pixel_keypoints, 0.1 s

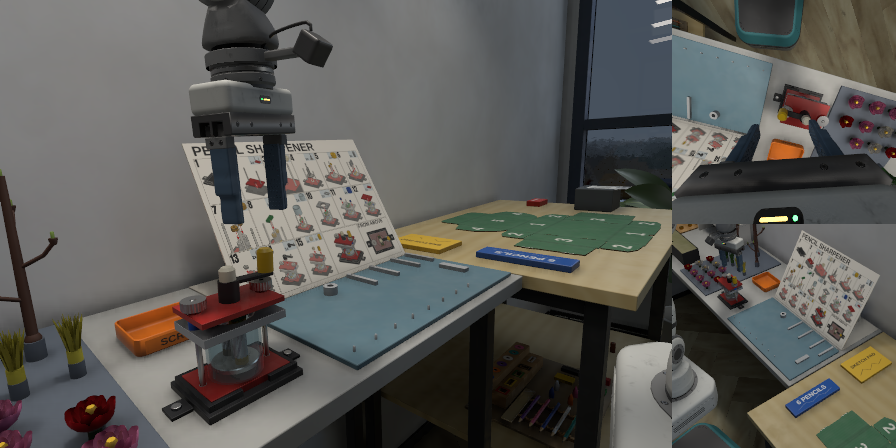R -85 -20 425, 6 98 21, -43 21 -88, 70. Camera 245, -5 -98 -19

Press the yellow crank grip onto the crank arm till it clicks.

R407275494443442499390462488
